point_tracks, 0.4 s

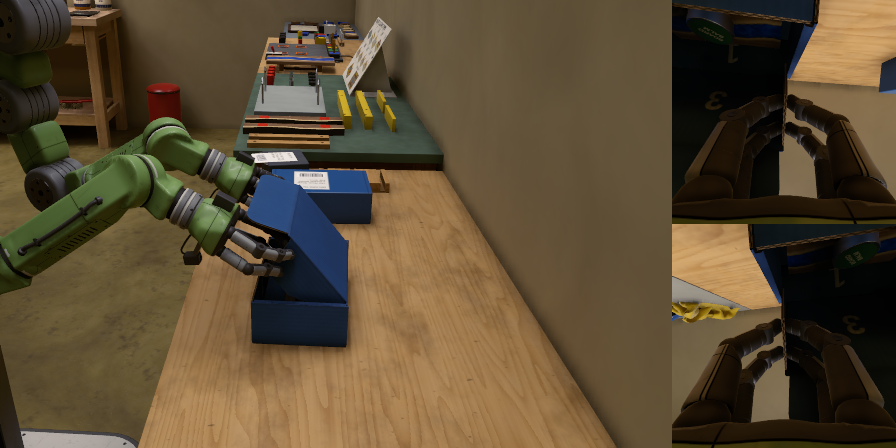R -85 55 949, 87 47 15, 10 -46 88, 0, tips 18 -6 146, 18 7 146, -18 8 146, -18 -6 146. L -80 -33 1139, 87 44 21, -4 -37 93, 0, tips 18 7 147, 18 -6 146, -18 -7 147, -18 7 146. Base. Camera 603, 4 -91 -42
0: (211.5, 221.8, 0.931)
1: (279.3, 261.6, 0.940)
2: (281.6, 255.0, 0.957)
3: (0.018, -0.006, 0.146)
4: (0.018, 0.007, 0.146)
5: (-0.018, 0.008, 0.146)
6: (-0.018, -0.006, 0.146)
10: (234.2, 176.5, 1.113)
11: (292.4, 203.5, 1.148)
12: (292.2, 207.2, 1.130)
13: (0.018, 0.007, 0.147)
14: (0.018, -0.006, 0.146)
15: (-0.018, -0.007, 0.147)
16: (-0.018, 0.007, 0.146)
base: (0.000, 0.000, 0.000)

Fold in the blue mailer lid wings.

0: (196.3, 261.4, 0.960)
1: (269.4, 281.4, 0.954)
2: (271.6, 274.4, 0.971)
3: (0.018, 0.004, 0.142)
4: (0.018, -0.005, 0.140)
5: (-0.018, -0.007, 0.139)
6: (-0.018, 0.006, 0.141)
10: (221.2, 210.5, 1.145)
11: (284.3, 220.0, 1.165)
12: (283.7, 223.7, 1.147)
13: (0.018, -0.004, 0.142)
14: (0.018, 0.008, 0.140)
15: (-0.018, 0.009, 0.140)
16: (-0.018, -0.006, 0.140)
